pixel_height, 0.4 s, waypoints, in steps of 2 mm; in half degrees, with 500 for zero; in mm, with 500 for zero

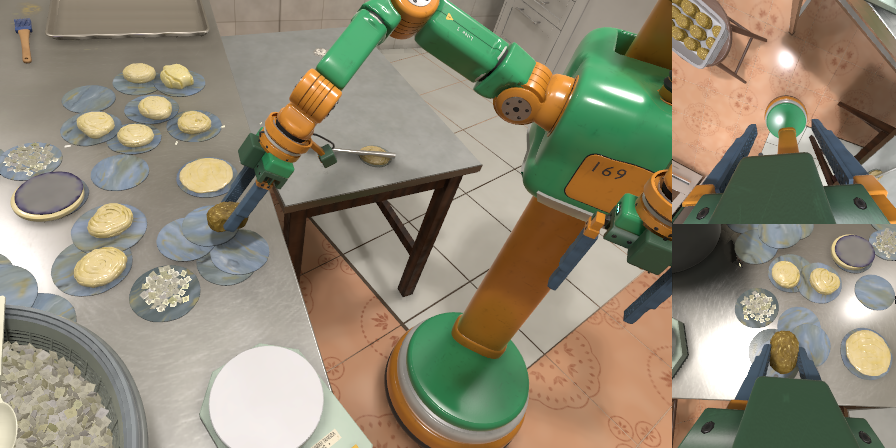R -100 530 496, -50 85 -16, -27 2 96, 37. L 366 432 317, 0 100 0, -89 0 46, 80. Camera 1394, 9 73 68, 99 -12 0

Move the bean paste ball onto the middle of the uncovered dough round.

R215174426502529499499 L593295481500500500500
